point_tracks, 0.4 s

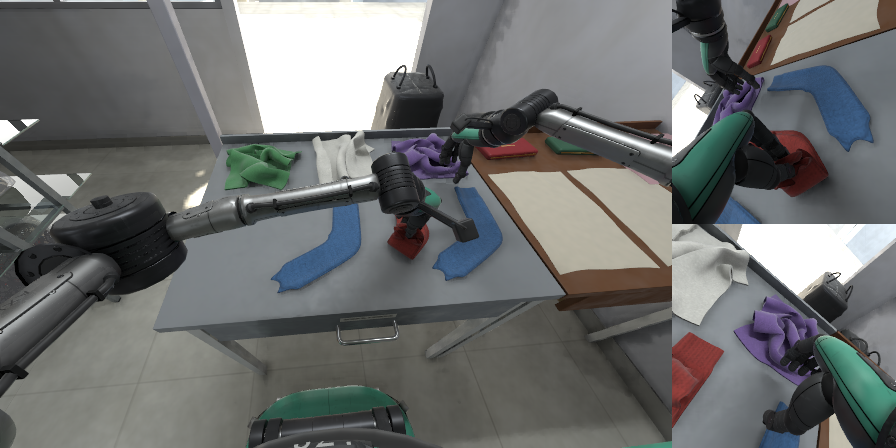R 298 -143 618, -2 64 77, -9 -77 64, 63, tips 15 8 124, 21 86 125, 4 86 125, -12 86 122, -28 88 109. L 166 13 505, 2 60 80, -71 57 -41, 0, tips 12 -36 126, 17 -51 125, 4 -50 125, -13 -47 122, -28 -49 109. Base. Head -5 42. Camera 1267, 1 -63 -77
0: (470.5, 123.5, 0.526)
1: (456.2, 178.1, 0.592)
2: (443.5, 158.4, 0.644)
3: (0.015, 0.008, 0.124)
4: (0.021, 0.086, 0.125)
5: (0.004, 0.086, 0.125)
6: (-0.012, 0.086, 0.122)
7: (-0.028, 0.088, 0.109)
10: (429.8, 188.7, 0.410)
11: (410.5, 232.0, 0.501)
12: (415.9, 226.6, 0.509)
13: (0.012, -0.036, 0.126)
14: (0.017, -0.051, 0.125)
15: (0.004, -0.050, 0.125)
16: (-0.013, -0.047, 0.122)
17: (-0.028, -0.049, 0.109)
base: (0.000, 0.000, 0.000)
head: (-0.087, 0.734)

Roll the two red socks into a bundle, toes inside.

0: (470.5, 123.5, 0.526)
1: (456.3, 178.1, 0.592)
2: (443.5, 158.5, 0.644)
3: (0.015, 0.008, 0.125)
6: (-0.012, 0.086, 0.121)
10: (433.9, 186.1, 0.422)
11: (414.4, 228.9, 0.513)
12: (419.6, 223.6, 0.522)
13: (0.017, -0.064, 0.115)
14: (0.019, -0.036, 0.120)
15: (0.005, -0.045, 0.123)
head: (-0.088, 0.736)
